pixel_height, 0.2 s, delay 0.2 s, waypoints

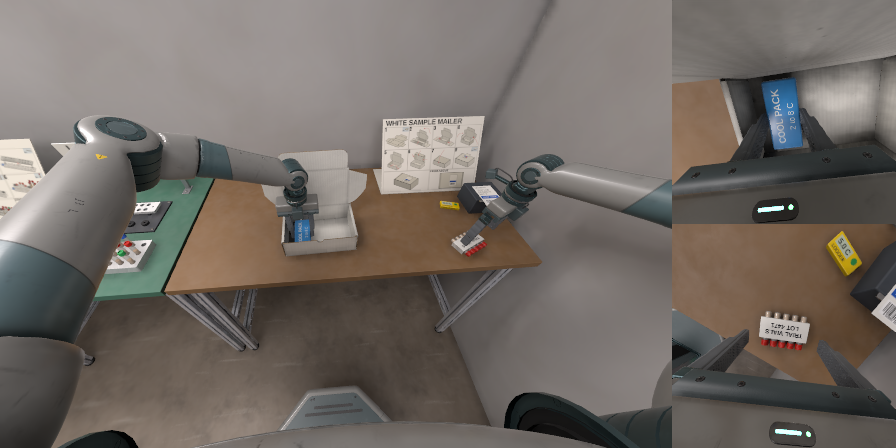R 477 572 479, -5 99 9, 87 0 50, 128. L -122 623 523, 0 100 4, 99 0 12, 57. Base. Head -4 47. Camera 646, 0 74 67, 100 0 0

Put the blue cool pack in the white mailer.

R478232075500501500500 L302233018500500500509 B500500500
